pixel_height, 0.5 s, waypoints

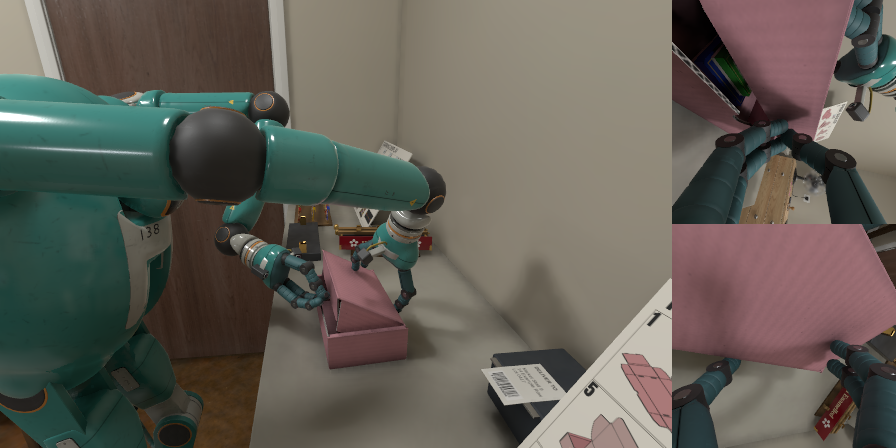R 77 337 600, -20 89 40, -57 -44 69, 97, tips 0 -57 146, 12 58 146, -12 56 147. L -36 328 547, 80 26 -54, 22 -96 -15, 0, tips 0 5 144, 12 -4 145, -12 -4 146. Base. Camera 425, -1 33 94, 100 2 0

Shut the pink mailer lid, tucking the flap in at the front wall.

R377289073499500500486t500501500i500495501m500500500 L318295095500500500500t500499499i500499500m500501500 B500500500
